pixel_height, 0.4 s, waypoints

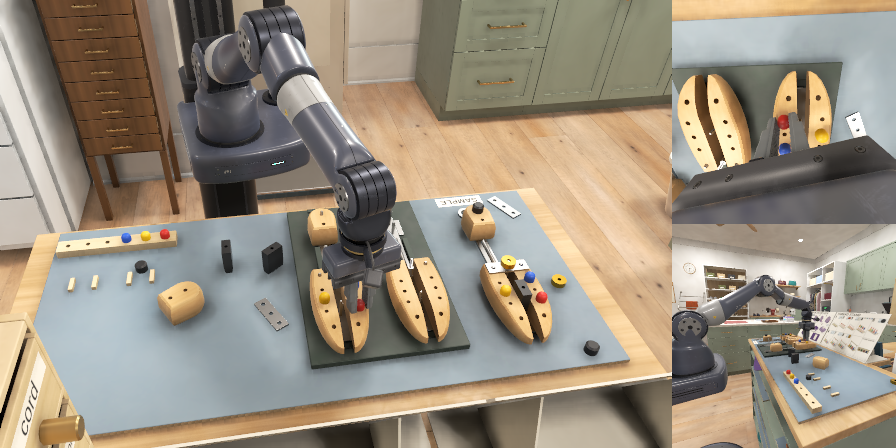R 45 693 630, 0 100 0, -91 0 -41, 17. Base. Camera 766, 1 64 77, 100 -1 0

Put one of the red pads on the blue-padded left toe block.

R358302072500500499515 B500500500
